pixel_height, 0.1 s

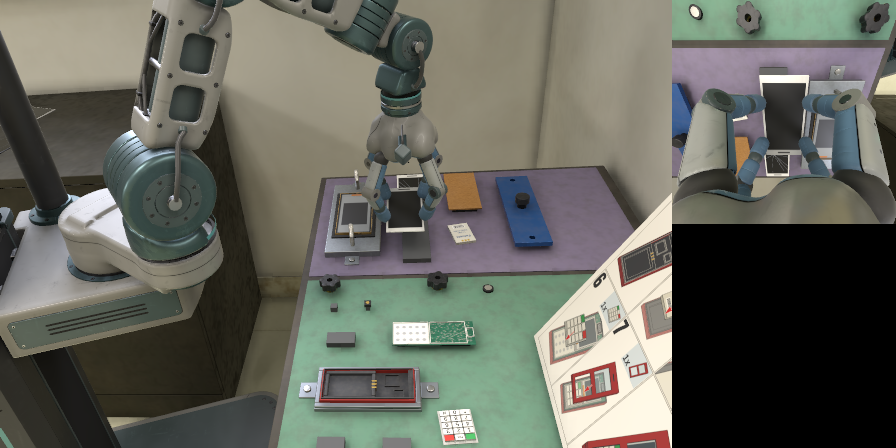R 65 502 806, 0 100 0, -65 0 76, 70, tips 0 -45 157, 45 0 157, 0 44 157, -45 0 157. Base. Camera 579, -5 55 83, 100 9 0

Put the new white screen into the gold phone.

R381188085500500500485t500508498i487500497m500487497r513500497 B500500500
